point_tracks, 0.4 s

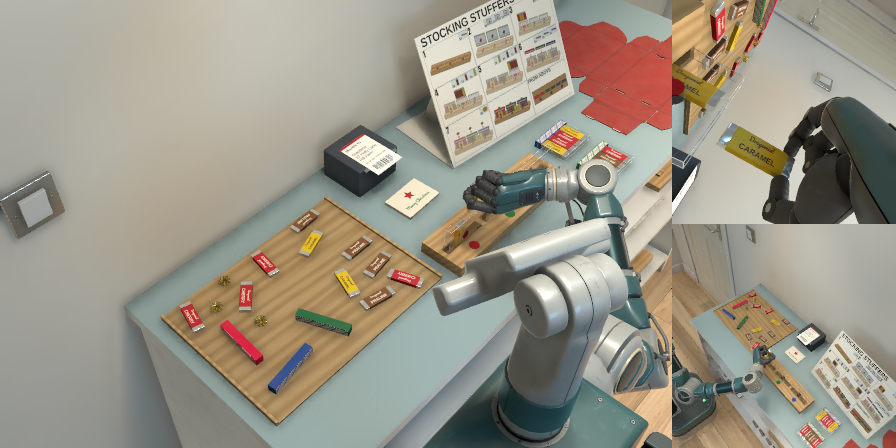R 254 -77 1423, -71 -37 61, -69 53 -49, 10, tips 18 30 106, 18 64 108, 6 45 63, -10 43 56, -22 42 51. Base. Camera 1149, -2 -69 -73
0: (524.7, 204.6, 1.350)
1: (474.7, 178.2, 1.430)
2: (465.2, 186.2, 1.416)
3: (0.018, 0.030, 0.106)
4: (0.018, 0.064, 0.108)
5: (0.006, 0.045, 0.063)
6: (-0.010, 0.043, 0.056)
7: (-0.022, 0.042, 0.051)
base: (0.000, 0.000, 0.000)

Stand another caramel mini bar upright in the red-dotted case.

0: (523.3, 209.0, 1.357)
1: (473.5, 181.7, 1.435)
2: (465.0, 188.9, 1.423)
3: (0.018, 0.031, 0.105)
4: (0.019, 0.060, 0.106)
5: (0.006, 0.045, 0.064)
6: (-0.010, 0.043, 0.057)
7: (-0.022, 0.042, 0.052)
